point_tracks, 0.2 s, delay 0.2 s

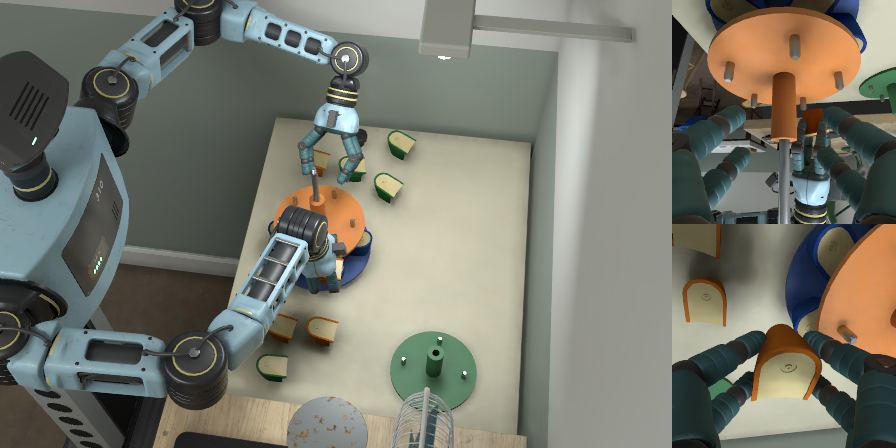R -17 88 1606, 17 36 92, -4 -93 37, 25, tips 19 -19 128, 19 21 129, -19 24 130, -19 -27 131. L -18 -102 1660, -20 96 22, 95 25 -21, 56, tips 18 36 131, 19 -36 131, -19 -36 131, -19 36 131. Base. Camera 1537, -4 -54 -84
0: (313.6, 248.2, 1.496)
1: (326.6, 280.6, 1.597)
2: (325.7, 258.3, 1.614)
3: (0.019, -0.019, 0.128)
4: (0.019, 0.021, 0.129)
5: (-0.019, 0.024, 0.130)
6: (-0.019, -0.027, 0.131)
10: (338.1, 110.3, 1.634)
11: (344.2, 175.3, 1.652)
12: (307.3, 166.2, 1.668)
13: (0.018, 0.036, 0.131)
14: (0.019, -0.036, 0.131)
15: (-0.019, -0.036, 0.131)
16: (-0.019, 0.036, 0.131)
base: (0.000, 0.000, 0.000)

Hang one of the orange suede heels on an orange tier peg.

0: (278.6, 188.9, 1.496)
1: (290.7, 219.3, 1.604)
2: (284.0, 206.4, 1.614)
3: (0.019, 0.000, 0.120)
4: (0.019, -0.015, 0.109)
5: (-0.019, -0.015, 0.109)
6: (-0.019, 0.016, 0.108)
10: (338.1, 110.5, 1.634)
11: (344.0, 175.4, 1.652)
12: (307.4, 166.4, 1.668)
